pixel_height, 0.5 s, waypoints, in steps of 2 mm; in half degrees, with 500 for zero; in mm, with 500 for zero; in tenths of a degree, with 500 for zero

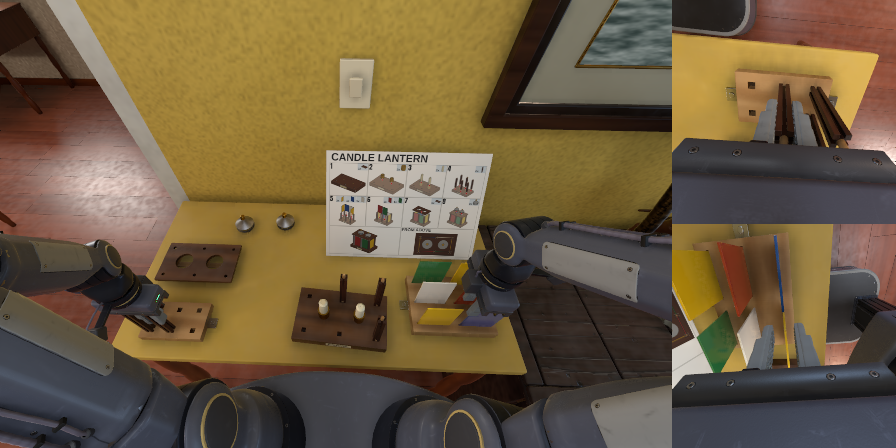R 280 573 247, 0 100 0, -5 0 -100, 22. L -396 628 238, 0 100 0, -100 0 4, 16. Base. Camera 1527, 0 78 62, 100 0 0

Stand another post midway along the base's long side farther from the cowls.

R471303477 L150312462500500500491 B500500500
